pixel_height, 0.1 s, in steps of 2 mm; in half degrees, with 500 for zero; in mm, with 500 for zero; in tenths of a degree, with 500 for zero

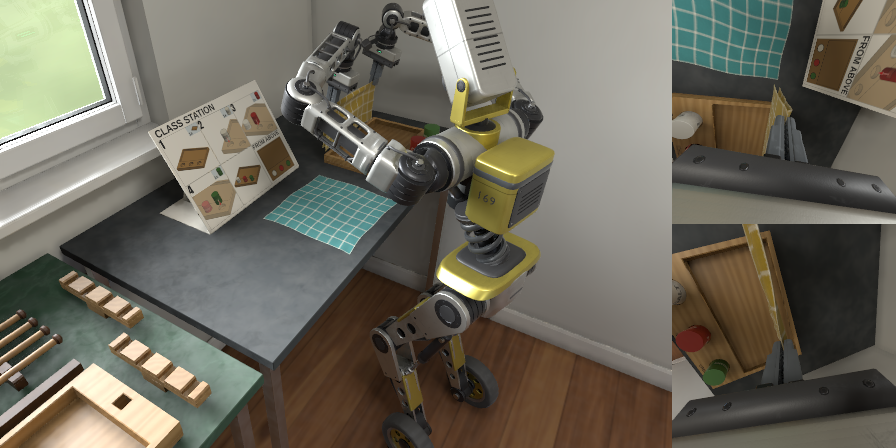R 123 545 1514, -21 97 13, -80 -24 55, 3. L -15 545 1309, -20 97 13, -80 -24 54, 3. Base. Camera 1660, 0 60 80, 100 0 0

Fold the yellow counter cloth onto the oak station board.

R373079558500500500502 L330105557500500500502 B502500515
